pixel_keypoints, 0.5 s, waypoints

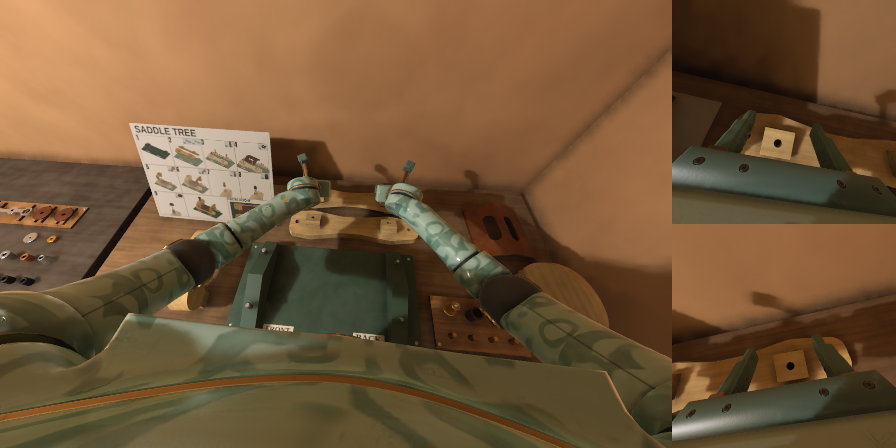R 182 -116 754, 7 -29 96, 100 8 -5, 76. L -66 -137 766, 7 -29 95, 100 7 -5, 76. Base. Camera 651, 0 -55 -84

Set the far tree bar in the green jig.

R556472562536461553564464554 L475462558494455551467453550 B500500500
